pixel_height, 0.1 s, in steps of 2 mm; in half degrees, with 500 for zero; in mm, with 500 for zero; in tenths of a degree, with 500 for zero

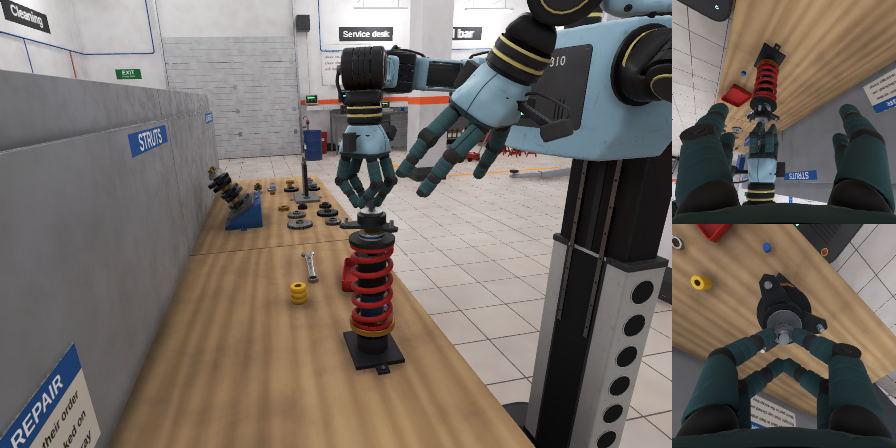R 47 177 667, 0 100 0, 77 0 -64, 12, tips 19 -14 129, 19 14 130, -19 4 127, -19 -6 127. L 141 93 496, -36 85 39, -73 0 -68, 112, tips 19 66 131, 19 -66 131, -19 -66 131, -19 66 131. Base. Camera 1264, -1 31 95, 100 3 0

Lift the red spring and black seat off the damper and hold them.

R364189553500499500488t499520491i501468481m500479487r500521487 L445168585 B500500500
